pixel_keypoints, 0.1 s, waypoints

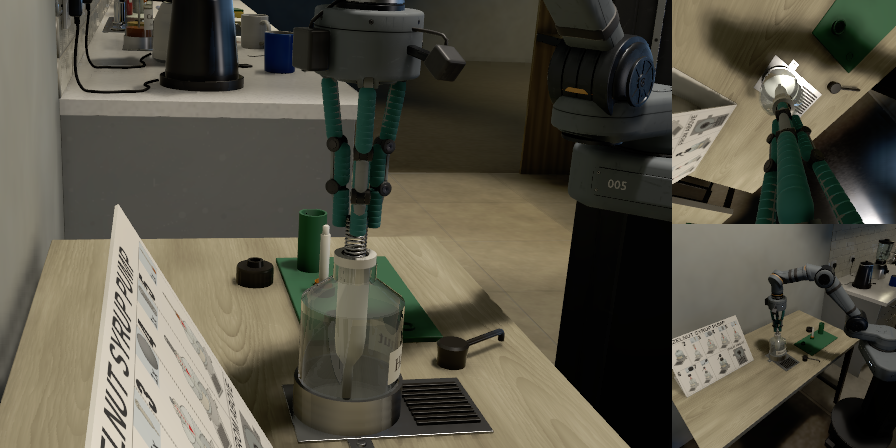R 21 -7 898, -5 96 29, -3 -29 96, 21. Base. Camera 467, 5 -95 -29

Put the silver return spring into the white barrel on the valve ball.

R526339507520528510518511504 B500500500
